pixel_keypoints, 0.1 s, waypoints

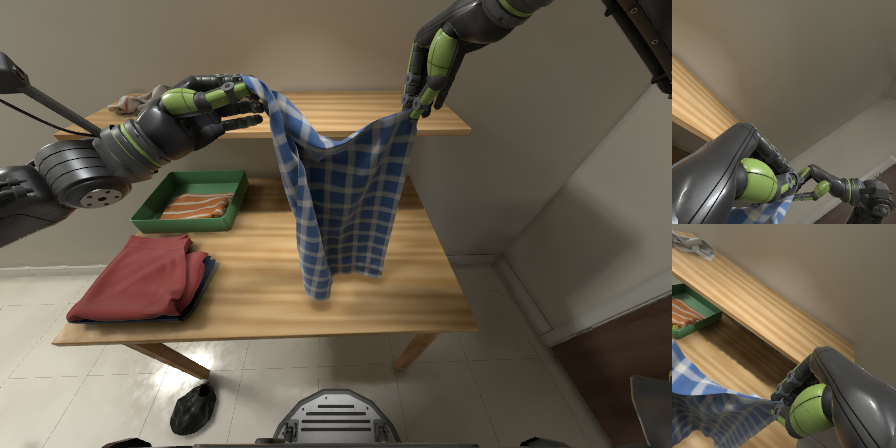R 113 -174 337, -19 65 73, -18 -76 63, 0, tips 16 34 124, 22 47 124, 4 45 125, -12 47 122, -28 49 109. L -112 -171 278, 97 -10 -23, -6 80 -59, 0, tips 15 -42 125, 17 -51 126, 4 -46 125, -13 -47 122, -27 -49 110. Base. Head 0 46. Camera 604, 0 -70 -72

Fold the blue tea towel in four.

R620162497576331498571323498t502522491i497488494m501494497r500500500l500501500 L333326499t503476489i502515495m500506497r500499500l500499500 B500500500
